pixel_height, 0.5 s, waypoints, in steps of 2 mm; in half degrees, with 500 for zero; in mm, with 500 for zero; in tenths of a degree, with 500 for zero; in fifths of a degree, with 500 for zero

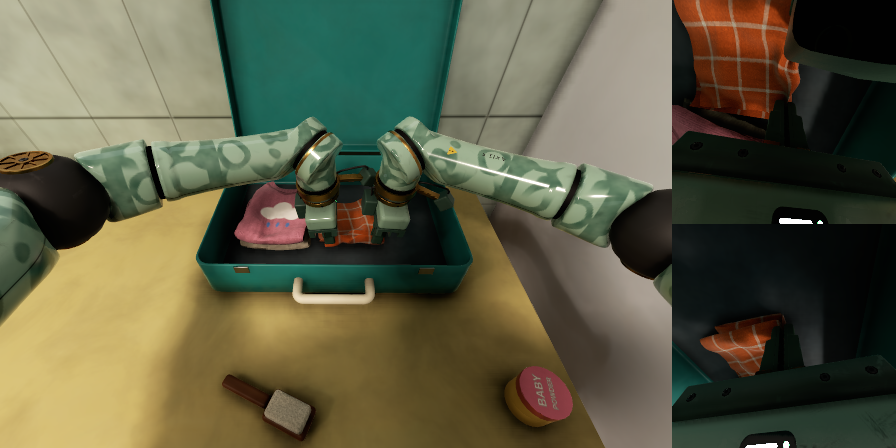R 81 441 392, -10 99 10, 0 10 -99, 3. L -13 441 391, 11 99 10, 1 10 -99, 3. Base. Head 0 46. Camera 1257, 0 72 69, 100 0 0

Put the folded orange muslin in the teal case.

R376237406498500500498 L328238406498500500499 B500500500
